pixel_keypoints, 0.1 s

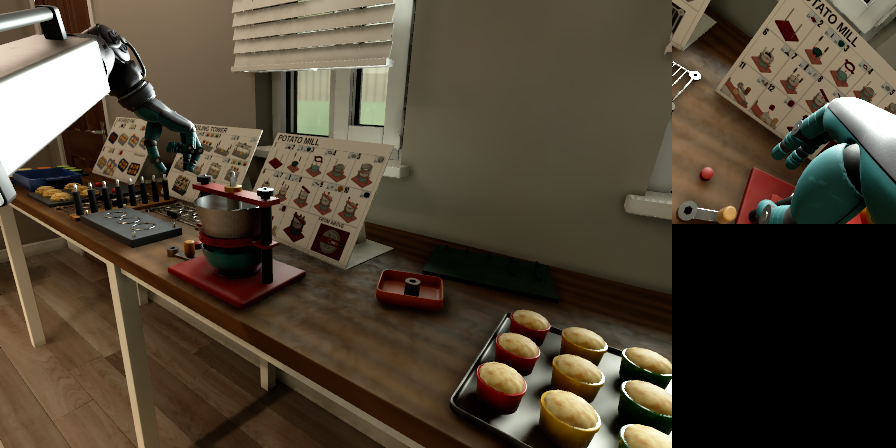R -337 -122 733, -4 95 30, 72 -18 67, 38, tips 15 21 122, 24 74 123, 6 75 123, -9 31 78, -18 32 70. Base. Camera 331, 4 -95 -30

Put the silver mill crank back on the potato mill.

R330359530322447527348442531t500500500i500501500m500501500r500500499l500500500 B500500500
